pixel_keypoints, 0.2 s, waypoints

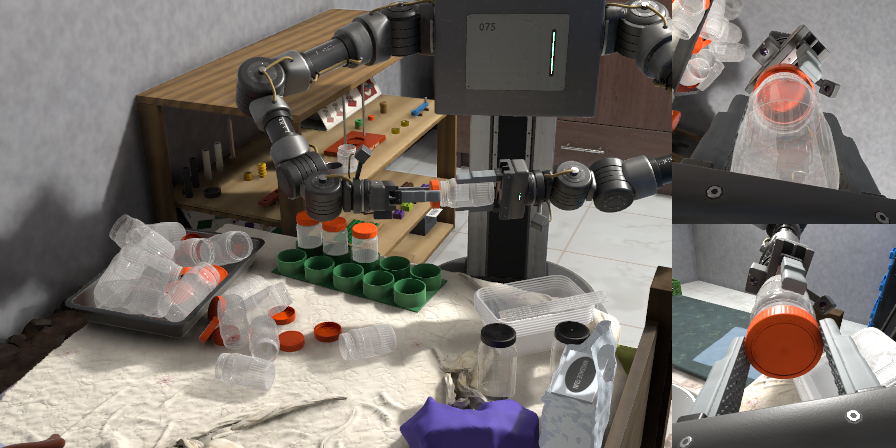R 184 -57 1596, 100 -2 0, 0 14 -99, 54. L 240 -60 1596, -100 6 -1, -4 -78 -63, 54. Base. Camera 923, -5 -90 -44

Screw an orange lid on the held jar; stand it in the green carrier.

R537458499597452497602457503 L685445500624431501622471498 B500500500
